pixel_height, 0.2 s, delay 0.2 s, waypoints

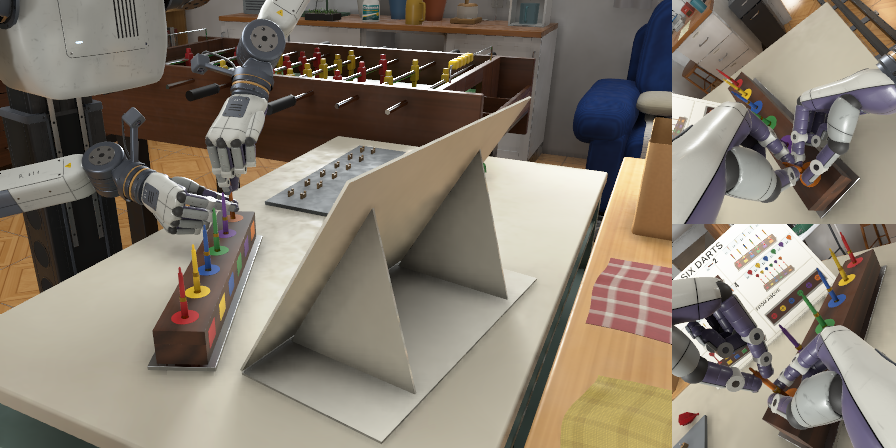R -171 375 944, 94 27 18, 19 1 -98, 0, tips 15 36 125, 16 53 126, 6 45 64, -10 42 57, -22 41 52. L -167 339 947, 1 100 0, 32 0 95, 0, tips 15 -39 124, 17 -54 125, 6 -45 63, -10 -41 56, -22 -42 51. Base. Camera 448, 0 40 92, 100 0 0

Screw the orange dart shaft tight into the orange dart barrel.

R229205073500500500501t501508498i502492497m500500500r500499501l501500501 L230183109500508500500t501491497i501510497m500501501r500499499l500500500 B500499500
